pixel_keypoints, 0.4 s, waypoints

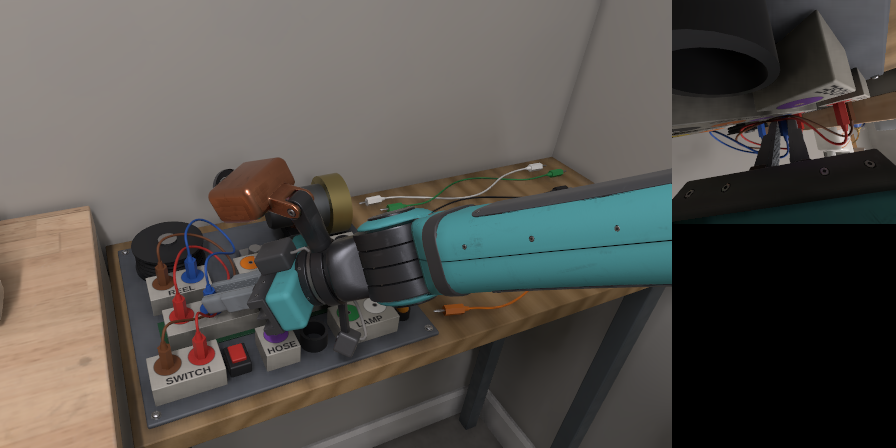R -134 83 597, -90 23 38, -20 55 -81, 12. Camera 461, 5 -82 -57

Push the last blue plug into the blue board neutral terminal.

R474575499390586508375625490
